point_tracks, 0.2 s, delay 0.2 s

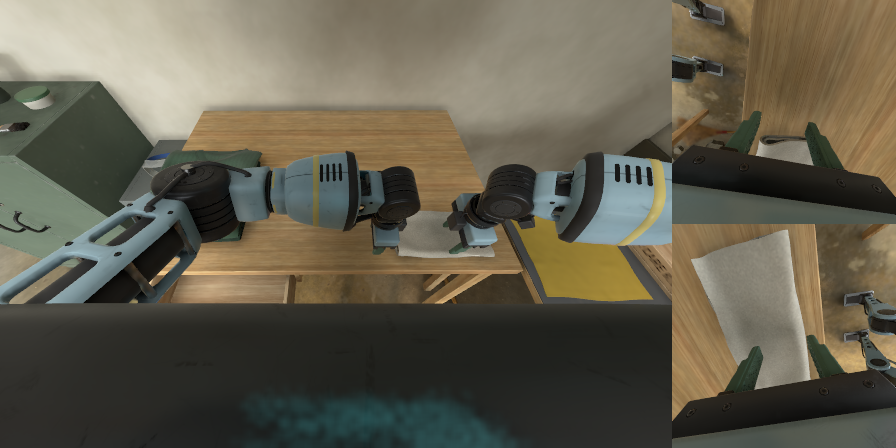R 295 33 570, 0 42 91, 1 91 -42, 62. L 102 35 572, -1 41 91, 0 -91 41, 62. Base. Head 0 57. Camera 1354, 0 -54 -84
0: (477.9, 214.6, 0.461)
1: (447.1, 221.4, 0.587)
2: (454.6, 251.5, 0.553)
10: (384.8, 215.8, 0.463)
11: (373.9, 222.1, 0.589)
12: (376.3, 252.1, 0.555)
base: (0.000, 0.000, 0.000)
head: (0.001, 1.001)

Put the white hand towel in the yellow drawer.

0: (477.9, 214.7, 0.461)
1: (447.1, 221.4, 0.587)
2: (454.6, 251.5, 0.553)
base: (0.000, -0.060, 0.000)
